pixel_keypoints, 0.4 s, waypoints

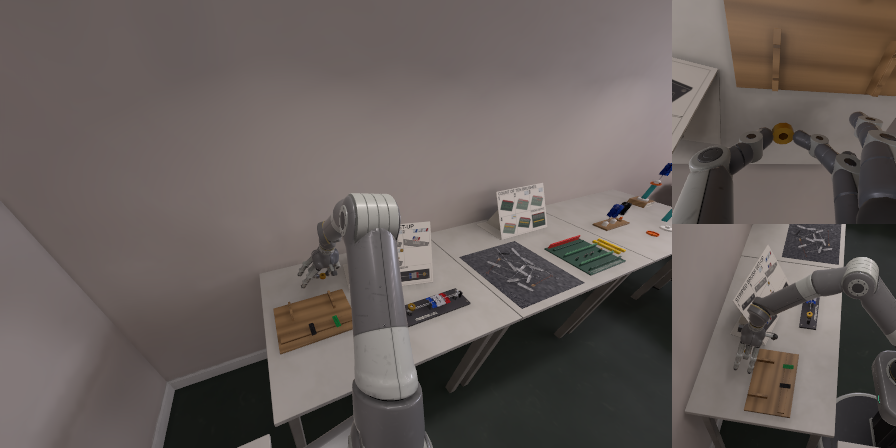R -61 225 1009, -14 71 69, -93 15 -34, 25, tips 0 -27 175, 30 94 177, 0 22 177, -30 95 176. Camera 850, 0 -84 -55

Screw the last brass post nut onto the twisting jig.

R520561453518584454512586461t500509498i500501499m500486495r500500500
